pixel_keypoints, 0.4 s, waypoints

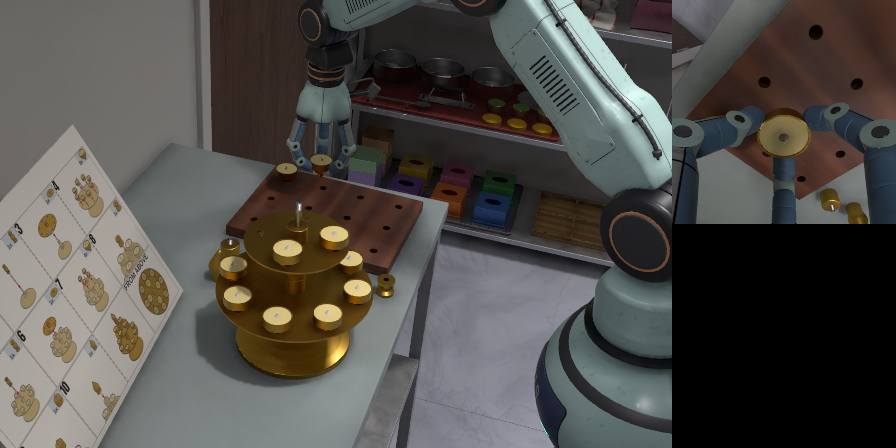R -25 -109 1575, -6 82 57, -7 56 -82, 34, tips 0 -25 146, 22 12 146, -22 13 146. Base. Camera 901, 6 -82 -57

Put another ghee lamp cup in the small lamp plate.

R469284390462382391470400398t500506498i492496497m508495497
